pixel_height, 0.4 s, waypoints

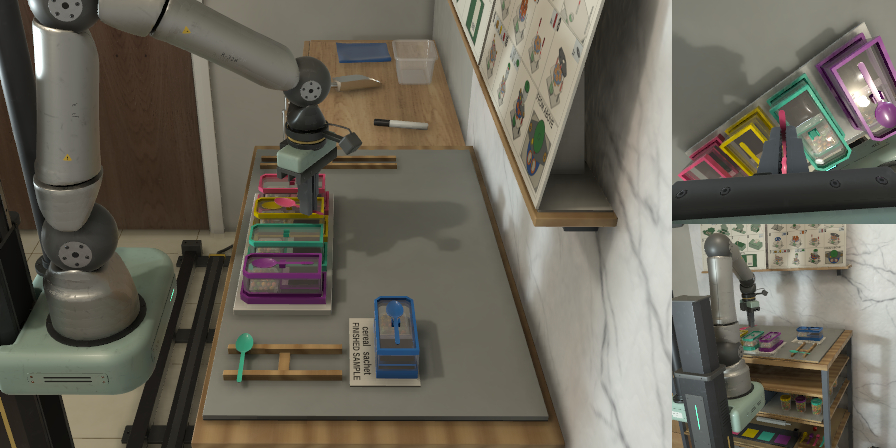R -49 683 1146, -1 100 2, -52 1 -85, 5. Base. Camera 799, 0 53 85, 100 0 0

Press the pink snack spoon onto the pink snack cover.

R304176117500460499495
